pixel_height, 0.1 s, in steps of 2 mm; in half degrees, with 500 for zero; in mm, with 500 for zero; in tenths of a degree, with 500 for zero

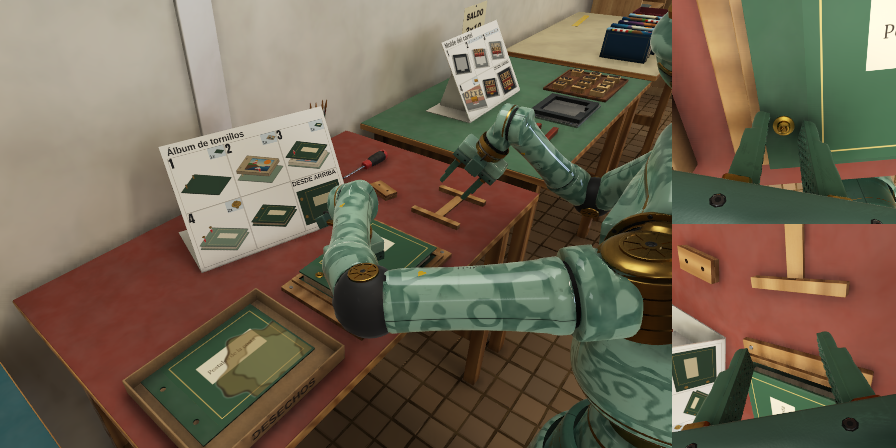R 267 600 1011, -44 85 28, 74 52 -43, 54. L 16 677 737, 0 100 0, 87 -1 50, 26. Base. Camera 1554, -2 57 82, 100 3 0

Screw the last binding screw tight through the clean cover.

R454185477 L354288439500500500500 B500500500
